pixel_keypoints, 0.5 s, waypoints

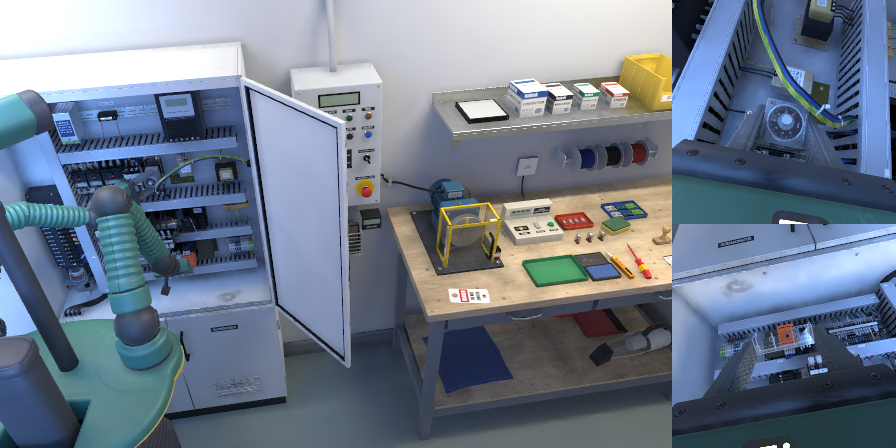R -552 169 1856, -10 20 97, -98 15 -14, 74. L -659 -161 1900, 49 -55 68, 3 79 61, 47. Base. Camera 2259, -3 -80 -60

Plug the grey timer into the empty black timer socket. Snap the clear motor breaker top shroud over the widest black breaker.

R336564500355567499331573500 L293457501319442500316422503 B500500500
